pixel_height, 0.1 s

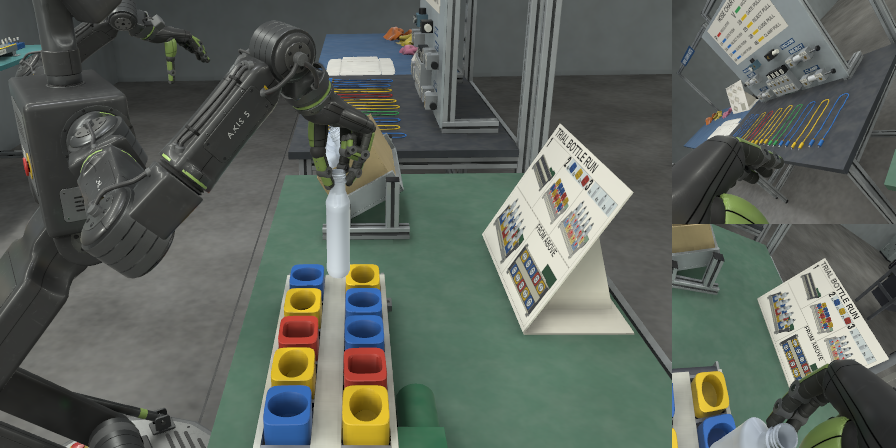R -5 329 947, 0 100 0, 72 0 70, 15, tips 15 32 124, 24 61 126, 6 61 125, -10 43 56, -22 42 51. L -386 316 1784, 21 95 24, -63 32 -71, 96, tips 15 12 123, 21 -106 124, 4 -106 125, -13 -107 122, -28 -104 102. Base. Camera 654, -1 39 92, 100 2 0

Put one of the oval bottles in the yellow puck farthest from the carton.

R342193318499500500486t503522492i498488496m500490496r500500500l501500501 L188068337500500500500 B500500500
